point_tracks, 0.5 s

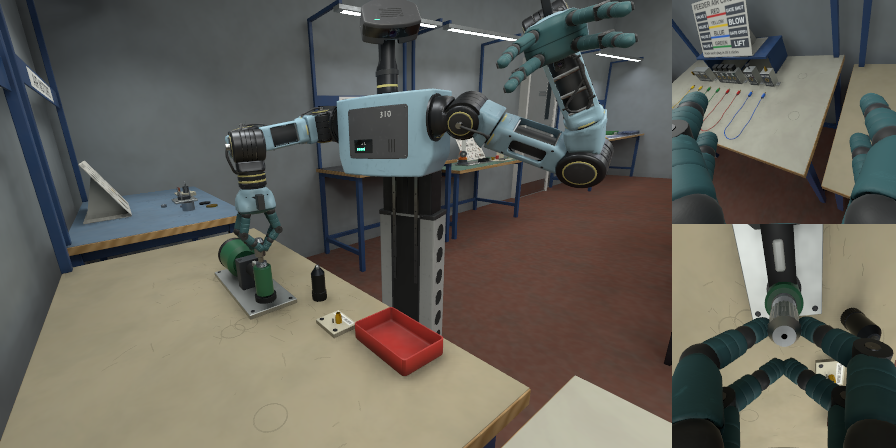R -172 48 750, 6 96 28, 88 -18 44, 17, tips 18 -16 131, 19 17 131, -19 5 127, -19 -6 127. L 302 -232 441, -38 58 -72, -79 19 58, 112, tips 19 66 131, 19 -66 131, -19 -66 131, -19 66 131. Base. Camera 399, -6 -96 -27
0: (253.0, 192.1, 0.717)
1: (251.8, 245.6, 0.742)
2: (267.7, 242.1, 0.758)
3: (0.018, -0.016, 0.131)
4: (0.019, 0.017, 0.131)
5: (-0.019, 0.005, 0.127)
6: (-0.019, -0.006, 0.127)
10: (551.5, 35.2, 0.527)
11: (505.8, 73.1, 0.479)
12: (623.2, 24.0, 0.402)
13: (0.019, 0.066, 0.131)
14: (0.019, -0.066, 0.131)
15: (-0.019, -0.066, 0.131)
16: (-0.019, 0.066, 0.131)
base: (0.000, 0.000, 0.000)

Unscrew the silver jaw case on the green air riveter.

0: (259.0, 190.1, 0.733)
1: (264.7, 242.4, 0.755)
2: (266.7, 239.2, 0.777)
3: (0.019, -0.001, 0.125)
4: (0.021, -0.007, 0.121)
5: (-0.019, -0.007, 0.121)
6: (-0.019, 0.006, 0.121)
10: (551.4, 35.2, 0.527)
11: (505.8, 73.1, 0.479)
12: (623.1, 23.9, 0.403)
